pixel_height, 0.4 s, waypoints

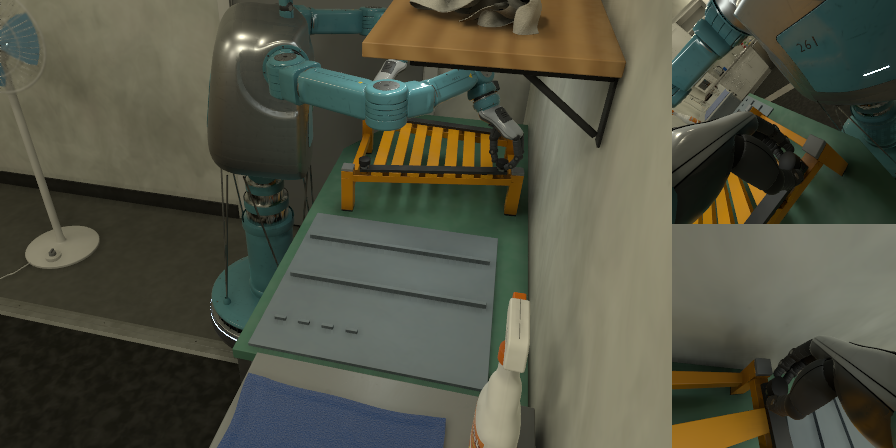R 408 698 1288, 0 100 0, 63 -1 -78, 26, tips 14 25 125, 25 66 125, 7 67 125. L 131 700 1622, 0 100 1, 54 -1 84, 26, tips 18 -26 124, 25 -66 125, 6 -68 125. Base. Camera 852, 0 57 82, 100 1 0

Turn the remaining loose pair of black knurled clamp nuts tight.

R502160153500406501503t500499499i500502500m500501500 L381107153499407500503t500502500i500499499m500500500 B500500500
